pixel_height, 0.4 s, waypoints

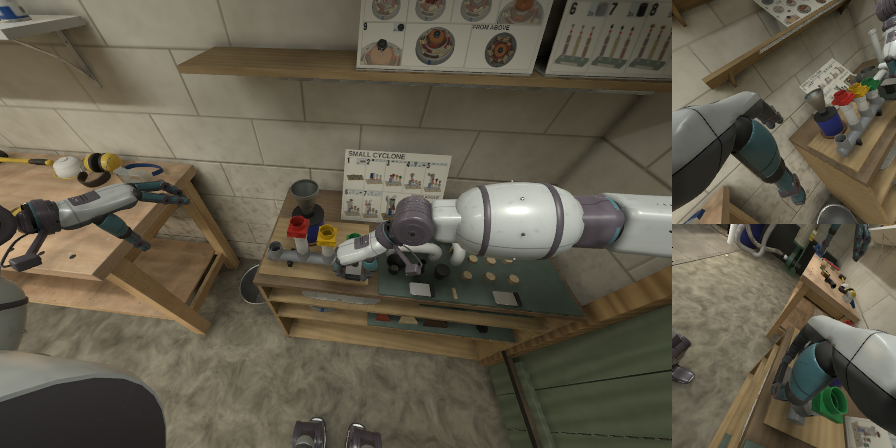R 48 579 312, 0 100 1, -99 0 11, 24, tips 22 27 153, 22 87 154, 9 56 79. L -435 420 373, 24 91 34, -54 41 -74, 119, tips 21 14 152, 30 -130 154, 6 -130 154. Base. Camera 754, 0 75 66, 100 0 0

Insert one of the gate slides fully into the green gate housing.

R351269173500500500485t502516497i502485497m500500500 L162220335 B500500500
